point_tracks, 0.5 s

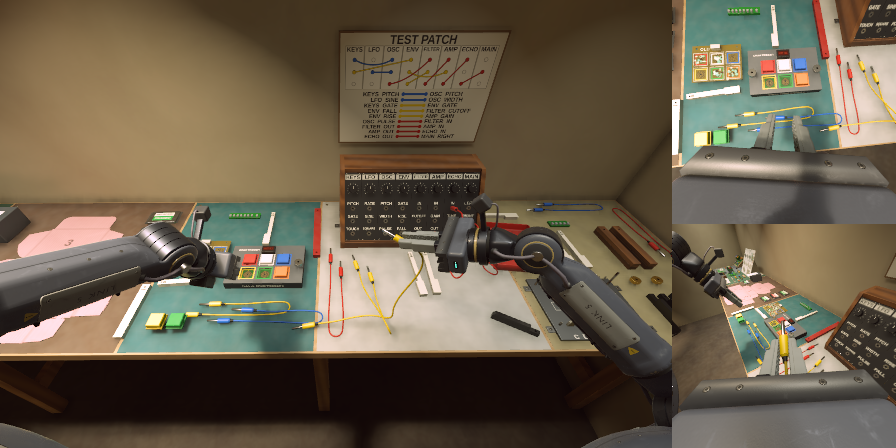R 146 34 620, -83 -4 55, 46 -60 66, 12. L -242 103 675, 8 28 96, 99 11 -12, 24. Base. Head 0 42. Camera 744, 0 -74 -67
0: (468.9, 243.8, 0.553)
1: (403.4, 244.4, 0.609)
2: (408.3, 234.5, 0.630)
10: (199.4, 260.5, 0.560)
11: (236.3, 270.4, 0.672)
12: (217.7, 267.9, 0.678)
base: (0.000, 0.000, 0.000)
head: (-0.002, 0.733)

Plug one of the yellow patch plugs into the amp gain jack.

0: (502.1, 204.2, 0.487)
1: (427.6, 197.9, 0.552)
2: (431.7, 192.5, 0.564)
10: (199.4, 260.5, 0.560)
11: (236.3, 270.5, 0.672)
12: (217.7, 268.0, 0.677)
head: (-0.004, 0.733)
